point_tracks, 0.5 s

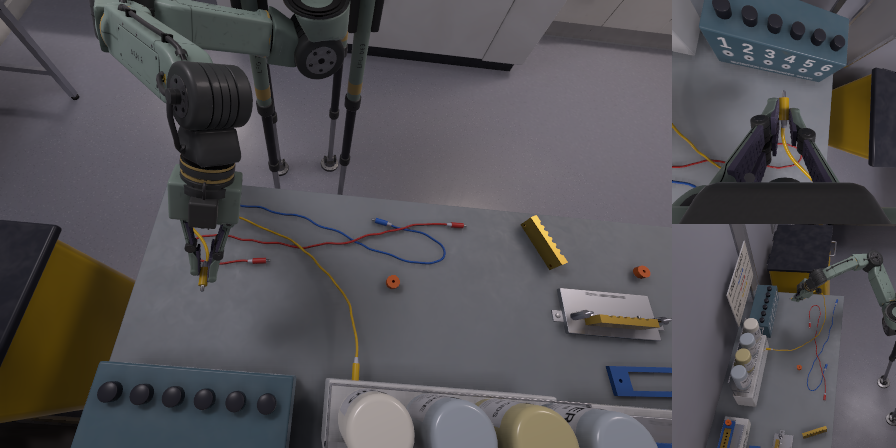R -196 59 497, -24 81 54, -95 -9 -29, 12. Base. Camera 697, 7 -41 -91
0: (206.2, 193.9, 0.432)
1: (214.9, 263.1, 0.501)
2: (192.4, 262.0, 0.492)
base: (0.000, 0.000, 0.000)

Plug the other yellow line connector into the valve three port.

0: (219.4, 276.1, 0.492)
1: (228.4, 324.0, 0.567)
2: (216.2, 322.9, 0.564)
